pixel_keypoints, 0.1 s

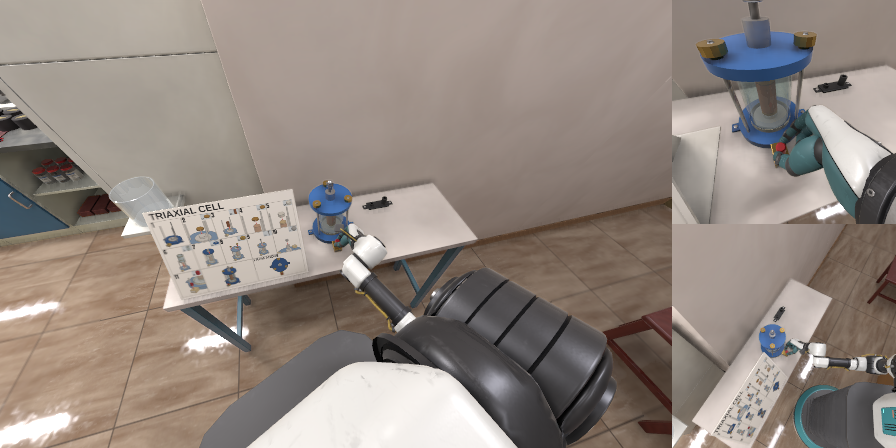R 8 62 811, -56 37 74, 33 -72 61, 4, tips 15 33 124, 16 60 125, 7 45 62, -10 43 56, -22 42 50. Base. Head -35 50. Camera 714, 0 -64 -77

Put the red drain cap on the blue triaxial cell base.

R522508502500527506502522498t501510497i502491497m500500500r500500500l500500500 B500500500
